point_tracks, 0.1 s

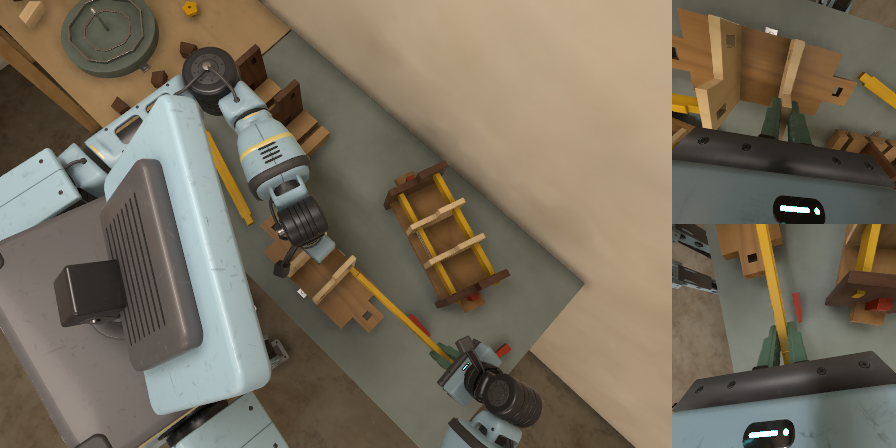R 212 263 972, -38 -13 92, 69 -70 18, 12. L -56 46 1014, 0 24 97, -72 -67 17, 12. Base. Camera 1137, 0 -23 -97
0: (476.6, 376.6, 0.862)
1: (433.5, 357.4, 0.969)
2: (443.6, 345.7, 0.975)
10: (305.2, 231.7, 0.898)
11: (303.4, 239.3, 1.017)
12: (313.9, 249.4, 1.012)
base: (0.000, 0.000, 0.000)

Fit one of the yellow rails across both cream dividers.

0: (471.3, 373.1, 0.864)
1: (430.8, 352.0, 0.973)
2: (437.2, 344.7, 0.976)
10: (305.1, 231.6, 0.898)
11: (305.2, 241.0, 1.016)
12: (311.9, 247.4, 1.013)
